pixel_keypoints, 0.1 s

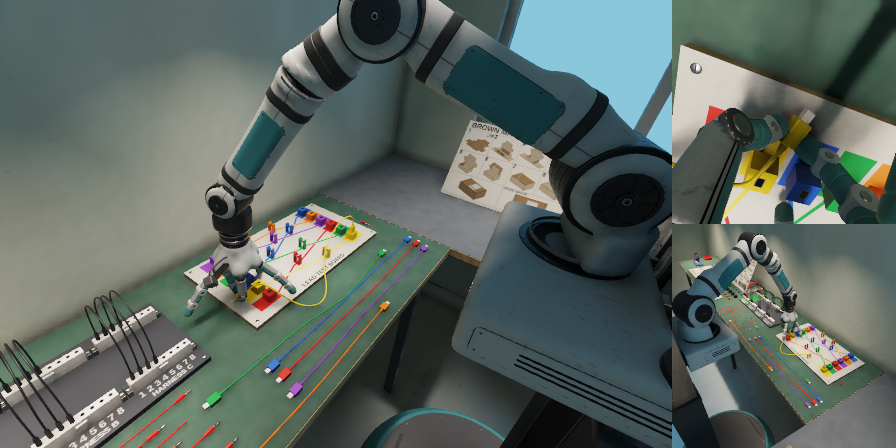R -218 162 788, -6 85 52, -36 -51 78, 63, tips 0 -8 146, 112 -36 129, 5 18 149, -54 75 145, -111 -36 129. Base. Camera 1367, 7 -84 -54

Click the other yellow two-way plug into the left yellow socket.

R402536492411614503405585486t500512492i500500500m494481490r501500500l499500500
